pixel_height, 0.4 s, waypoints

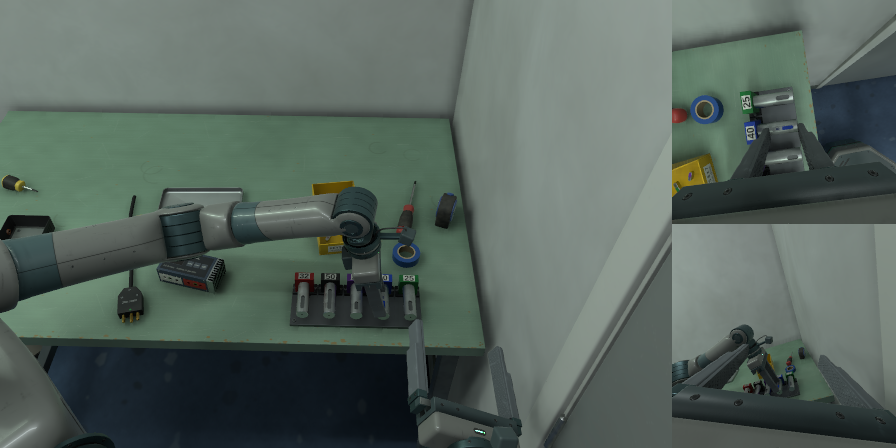R 180 789 492, 4 7 100, 90 42 -6, 128. L 89 1020 741, 21 98 -1, -3 0 -100, 50. Camera 1081, 0 73 68, 100 0 0

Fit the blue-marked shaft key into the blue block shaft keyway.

R456343292500500500500 L378297065500500500501
